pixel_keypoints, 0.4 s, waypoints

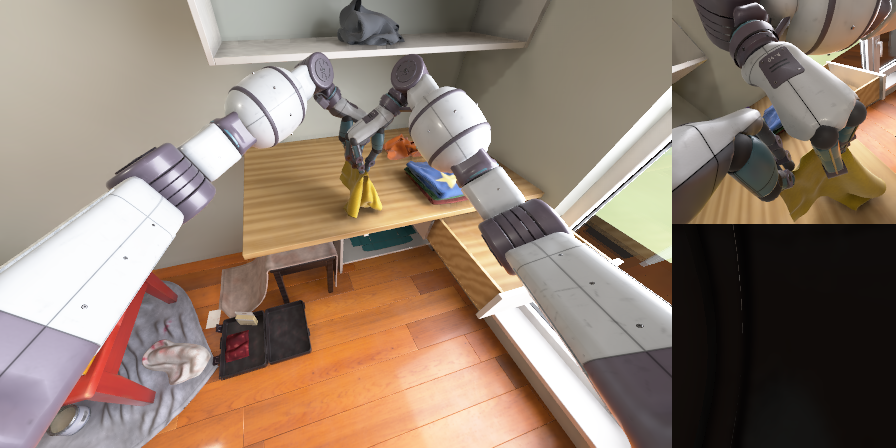R 76 -171 680, -3 70 71, -96 17 -21, 0, tips 20 42 153, 28 58 153, 5 57 152. L 66 -239 742, 4 71 70, -97 21 -15, 0, tips 23 -40 152, 31 -59 154, 7 -57 152. Base. Head 0 46. Camera 1350, 0 -69 -72

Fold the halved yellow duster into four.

R530353494t502504498i501510501m500514501 L520334499t502473490i497517492m499505498 B500500500 E500500
